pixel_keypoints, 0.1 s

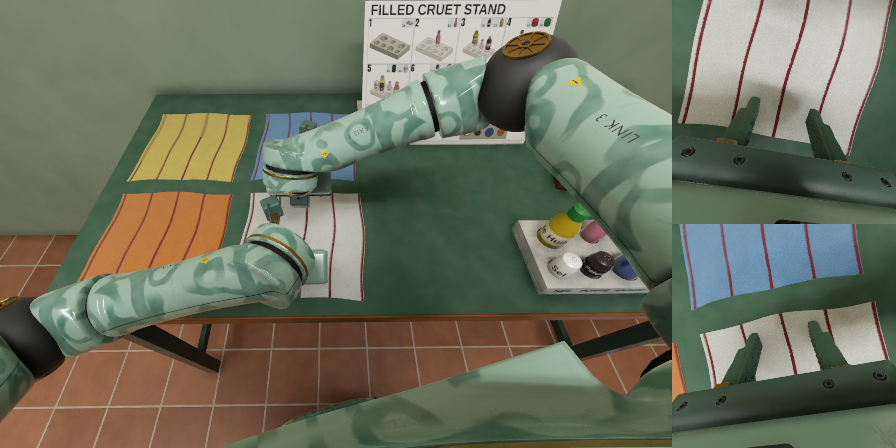R -65 -69 628, -1 7 100, 100 -2 1, 56. L -68 78 524, 0 16 99, 100 -1 0, 56. Base. Head -15 56. Camera 1327, 0 -56 -83

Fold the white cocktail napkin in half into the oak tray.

R463436516451454513486453513 L451568518482568514441568514 B500500500
